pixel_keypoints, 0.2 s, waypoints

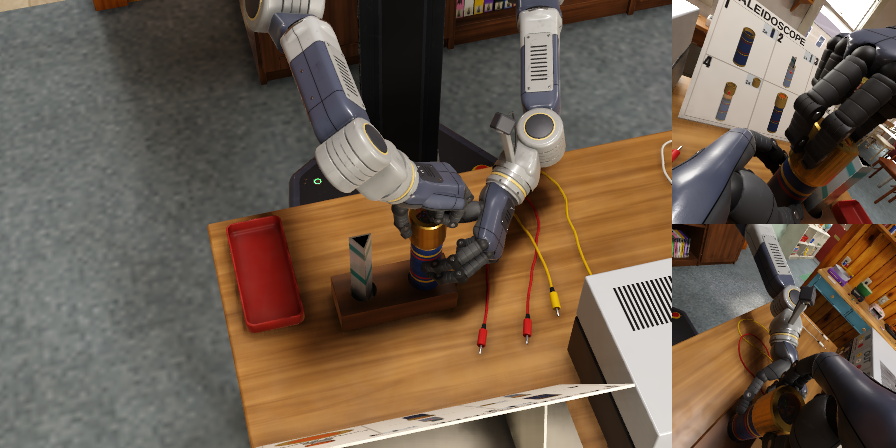R 123 -4 1445, 4 62 79, 90 -37 25, 46, tips 15 16 125, 24 76 125, 7 77 126, -10 42 56, -22 42 51. L 128 41 1502, -89 41 20, -22 -77 61, 36, tips 15 -21 124, 23 -71 126, 6 -72 125, -10 -43 56, -22 -42 51. Base. Camera 1311, -4 -62 -79

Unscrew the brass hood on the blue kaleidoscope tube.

R593407500564503503614486498t500497500i500503500m500503500r500500500l500500500 L669490500587525497595559503t502465488i499519495m499519493r500501500l500500500 B500500500
